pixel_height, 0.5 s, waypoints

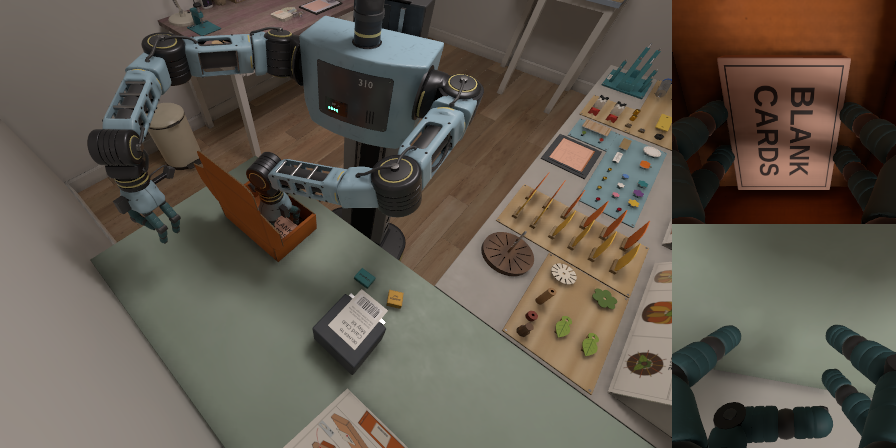R -421 612 433, -6 99 -12, 89 0 -46, 58, tips 19 -37 131, 19 37 131, -19 37 131, -19 20 93. L -158 733 521, 0 100 0, 67 0 74, 74, tips 18 45 131, 19 -46 131, -19 -45 131, -19 45 131. Base. Camera 752, 0 81 59, 100 0 0

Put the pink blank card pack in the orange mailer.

R157226140t500500500i500500500m500500500r500500500 L278226018500500500519t500510500i500491500m500491500r500510500 B500500500
